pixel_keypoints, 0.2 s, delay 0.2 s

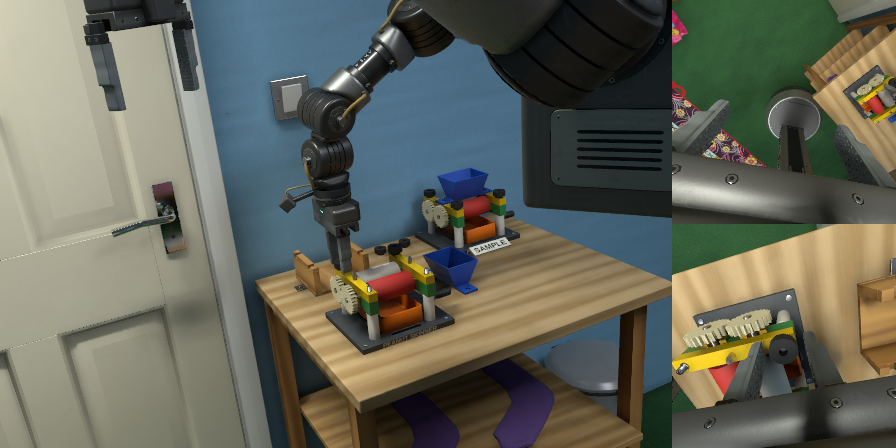R 9 71 1242, 12 93 35, -38 -28 88, 41. L -216 -160 783, 12 93 34, 52 -35 78, 110. Base. Camera 611, -12 -93 -34

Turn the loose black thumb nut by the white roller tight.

R496465499519554515489554485 L297144500 B500500500
